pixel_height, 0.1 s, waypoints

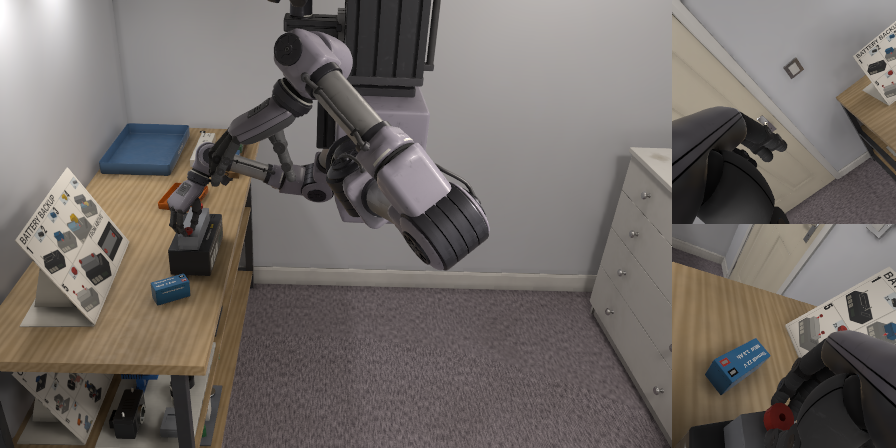R -388 947 1599, 0 100 2, -65 1 -76, 15, tips 14 32 124, 22 64 125, 5 61 124, -12 43 56, -28 40 51. L -115 456 955, 0 100 0, 100 0 1, 96, tips 15 12 123, 26 -105 124, 5 -106 125, -16 -106 122, -40 -102 103. Base. Camera 1099, 2 50 87, 100 -4 0

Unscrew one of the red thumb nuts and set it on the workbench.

R188229151499467499486t504524491i499485495m500490496r500500500l500500500 L254173642500500500500 B500500500
